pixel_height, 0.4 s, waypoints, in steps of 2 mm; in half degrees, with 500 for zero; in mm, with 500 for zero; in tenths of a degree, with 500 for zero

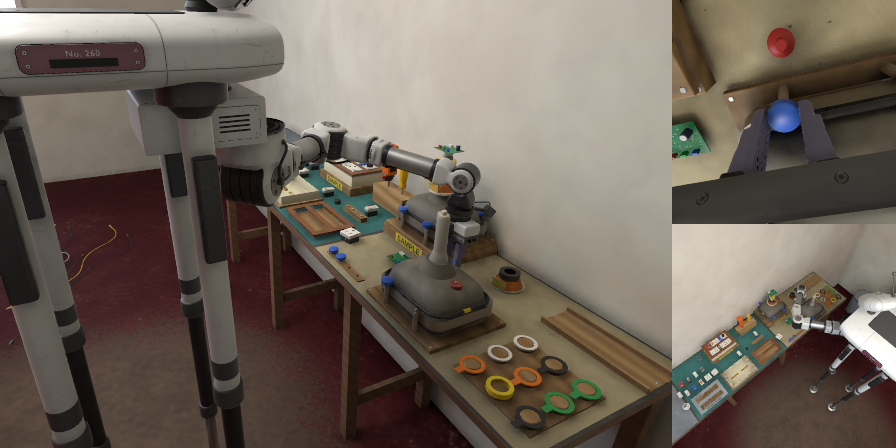R 312 607 1073, -1 100 -2, 46 -1 -89, 28. Base. Camera 1470, 1 43 90, 100 -2 0

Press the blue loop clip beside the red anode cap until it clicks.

R451259431500500500515 B500500500
